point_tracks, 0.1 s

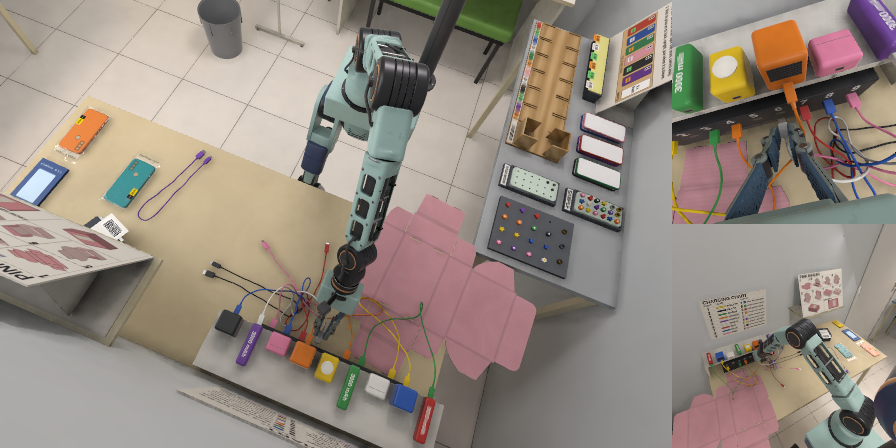R -34 277 1003, -29 75 60, -92 -39 5, 15. Base. Camera 1105, 10 -37 -92
0: (335.2, 300.0, 0.931)
1: (328.2, 331.6, 1.002)
2: (316.0, 326.3, 1.004)
base: (0.000, 0.000, 0.000)

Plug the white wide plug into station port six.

0: (334.3, 300.4, 0.931)
1: (324.9, 330.9, 1.002)
2: (317.8, 327.9, 1.003)
